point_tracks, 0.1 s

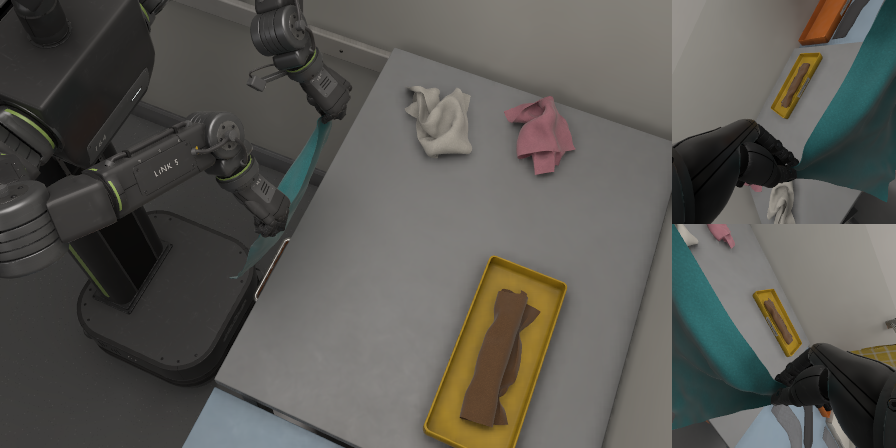R -116 7 1146, -21 64 74, 95 31 0, 0, tips 11 32 106, 21 41 105, 8 43 107, -9 36 47, -18 35 43. L -15 -191 1250, 1 23 97, -80 -58 15, 0, tips 12 -33 105, 21 -39 105, 4 -39 105, -9 -36 47, -18 -35 43. Base. Camera 2172, -1 -47 -88
0: (273.7, 176.3, 1.056)
1: (257.4, 225.2, 1.146)
2: (269.1, 229.1, 1.146)
3: (0.011, 0.032, 0.106)
4: (0.021, 0.041, 0.105)
5: (0.008, 0.043, 0.107)
6: (-0.009, 0.036, 0.047)
7: (-0.018, 0.035, 0.043)
10: (324.7, 86.1, 1.133)
11: (321.7, 111.4, 1.251)
12: (330.8, 117.7, 1.248)
13: (0.012, -0.033, 0.105)
14: (0.021, -0.039, 0.105)
15: (0.004, -0.039, 0.105)
16: (-0.009, -0.036, 0.047)
17: (-0.018, -0.035, 0.043)
base: (0.000, 0.000, 0.000)

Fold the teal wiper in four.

0: (267.7, 172.4, 1.055)
1: (252.4, 222.0, 1.144)
2: (264.2, 225.9, 1.144)
3: (0.013, 0.049, 0.101)
4: (0.019, 0.035, 0.102)
5: (0.005, 0.034, 0.102)
6: (-0.009, 0.036, 0.046)
10: (319.2, 82.4, 1.131)
11: (317.2, 108.4, 1.249)
12: (326.4, 114.7, 1.246)
13: (0.013, -0.045, 0.101)
14: (0.019, -0.034, 0.103)
15: (0.004, -0.033, 0.103)
